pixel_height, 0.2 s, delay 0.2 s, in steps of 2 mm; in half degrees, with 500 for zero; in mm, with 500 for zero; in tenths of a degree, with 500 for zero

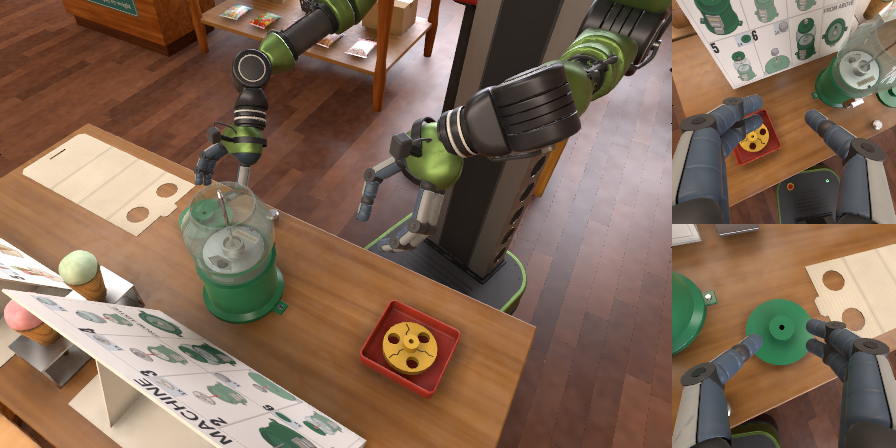R -243 643 668, -58 75 -33, -65 -18 73, 45, tips 0 -32 145, 12 31 147, -12 31 147. L 58 459 406, -53 79 -32, -52 0 85, 44, tips 0 31 145, 12 -30 147, -12 -30 147. Base. Camera 1502, 0 75 67, 100 0 0

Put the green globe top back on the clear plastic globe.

R211192425500500500501t500500500i500500500m500500500 L378225522500500500501t500500500i500500500m500500500 B500500500
